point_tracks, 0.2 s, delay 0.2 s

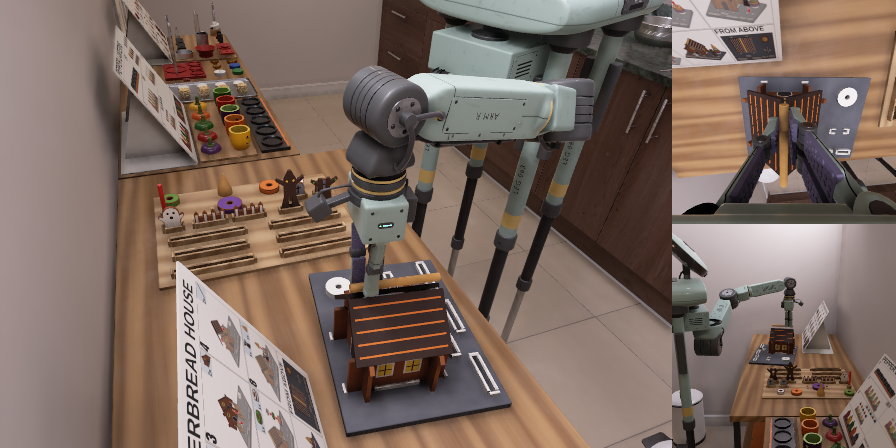R 45 75 635, -3 81 59, -21 -58 79, 12. Base. Camera 618, 3 -81 -59
0: (374.7, 204.4, 0.564)
1: (371.1, 285.9, 0.622)
2: (364.9, 270.1, 0.647)
base: (0.000, 0.000, 0.000)

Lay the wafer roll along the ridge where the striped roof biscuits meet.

0: (375.4, 208.6, 0.568)
1: (371.4, 288.9, 0.627)
2: (365.4, 273.5, 0.651)
